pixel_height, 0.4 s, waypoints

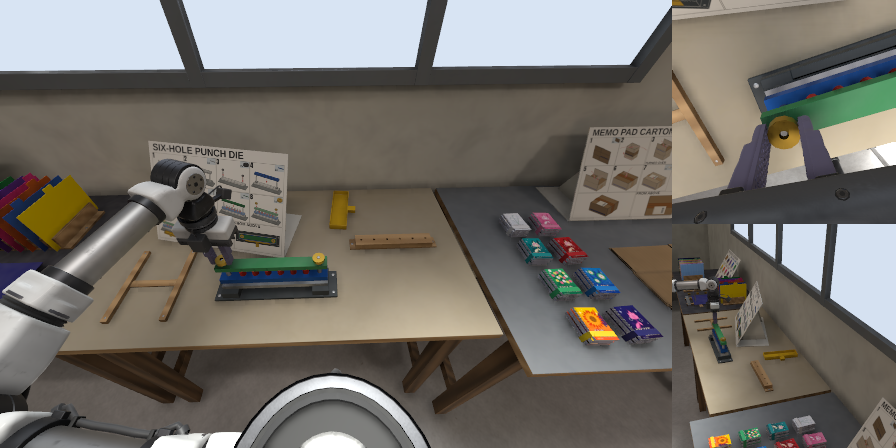R -272 481 367, 0 100 0, 100 0 -5, 28. Base. Camera 610, 0 71 71, 100 0 0

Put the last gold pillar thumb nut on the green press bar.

R220258128500500500515 B500500500
